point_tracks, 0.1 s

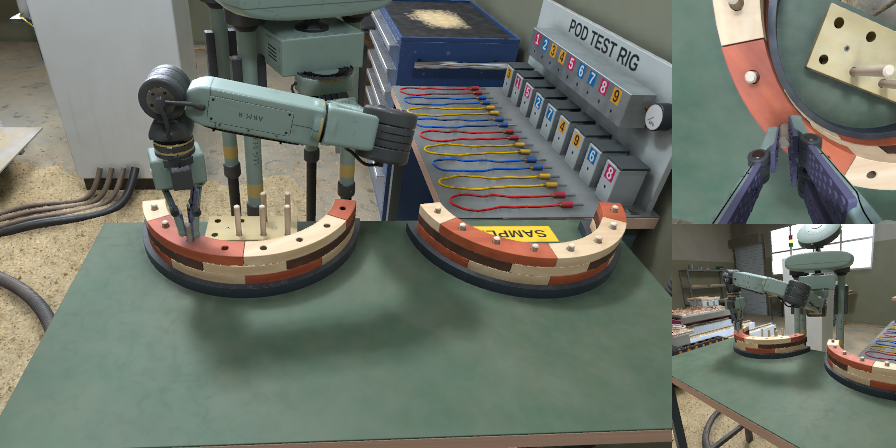R -267 2 912, -3 82 57, 92 -20 34, 9. Base. Camera 636, 4 -82 -58
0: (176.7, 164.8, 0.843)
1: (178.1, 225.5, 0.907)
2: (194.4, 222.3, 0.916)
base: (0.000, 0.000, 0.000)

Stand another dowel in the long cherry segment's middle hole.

0: (177.1, 171.7, 0.850)
1: (175.4, 232.3, 0.912)
2: (199.0, 227.3, 0.926)
